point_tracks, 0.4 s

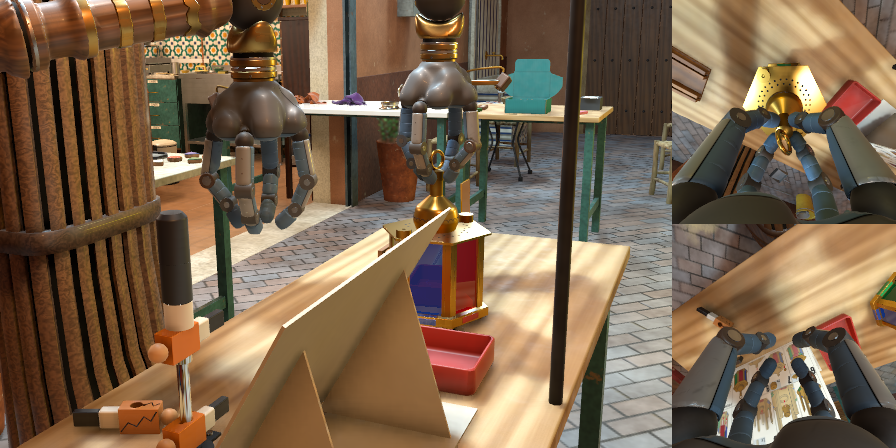R -102 -11 1021, 2 97 25, 99 2 -16, 40, tips 0 -30 179, 30 0 179, 0 30 179, -30 0 179. L 168 -87 1255, 2 97 25, 80 14 -59, 24, tips 0 22 178, 21 0 178, -3 -22 178, -22 1 178. Base. Camera 474, -2 -97 -24
0: (255.4, 125.4, 0.991)
1: (238.1, 214.1, 1.026)
2: (280.9, 215.0, 1.016)
3: (0.000, -0.030, 0.179)
4: (0.030, 0.000, 0.179)
5: (0.000, 0.030, 0.179)
6: (-0.030, 0.000, 0.179)
10: (437.3, 97.5, 1.225)
11: (448.0, 171.9, 1.242)
12: (424.5, 169.3, 1.268)
13: (0.000, 0.022, 0.178)
14: (0.021, 0.000, 0.178)
15: (-0.003, -0.022, 0.178)
16: (-0.022, 0.001, 0.178)
base: (0.000, 0.000, 0.000)

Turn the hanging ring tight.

0: (255.1, 125.2, 0.991)
1: (237.8, 213.9, 1.026)
2: (280.8, 214.7, 1.016)
6: (-0.029, 0.000, 0.179)
10: (437.5, 97.3, 1.226)
11: (453.6, 172.2, 1.237)
12: (419.5, 168.5, 1.275)
13: (0.000, 0.032, 0.179)
14: (0.032, 0.000, 0.179)
15: (-0.001, -0.031, 0.178)
16: (-0.032, 0.000, 0.179)
